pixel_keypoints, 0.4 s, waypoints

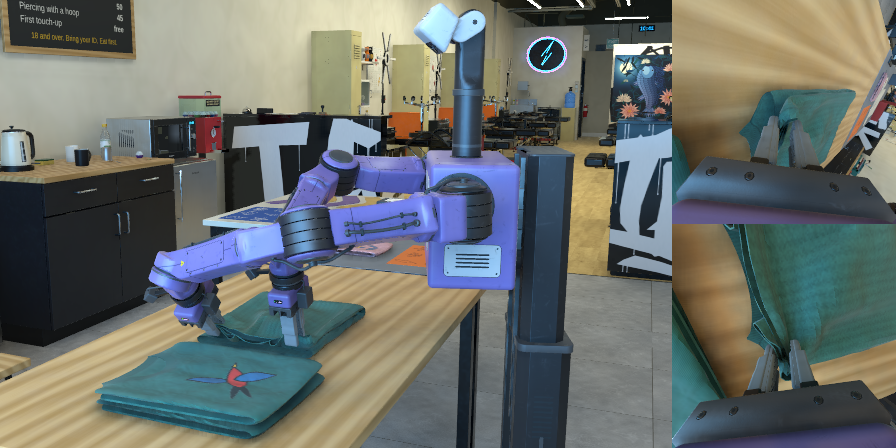R -85 231 1527, 9 91 39, 38 -40 84, 20. L -262 218 1594, 27 60 75, 28 -80 54, 19. Base. Camera 1346, 0 -98 -18

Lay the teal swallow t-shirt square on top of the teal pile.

R448585490449673484457659485 L350602486376637486369660485
